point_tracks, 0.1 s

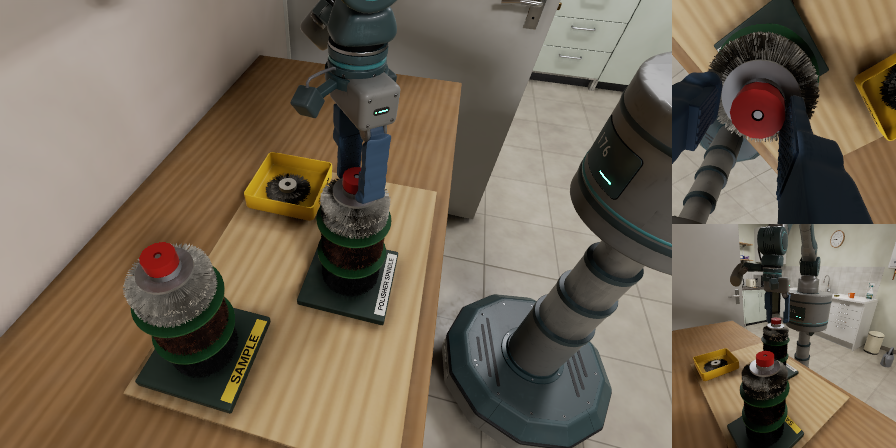R 20 -74 533, -2 67 74, -42 -68 60, 46. Camera 1443, 1 -67 -74
0: (354.5, 87.5, 0.444)
1: (360.8, 183.6, 0.513)
2: (339.4, 155.0, 0.553)

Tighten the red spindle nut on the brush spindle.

0: (355.0, 87.2, 0.443)
1: (361.3, 183.4, 0.512)
2: (339.8, 154.8, 0.552)
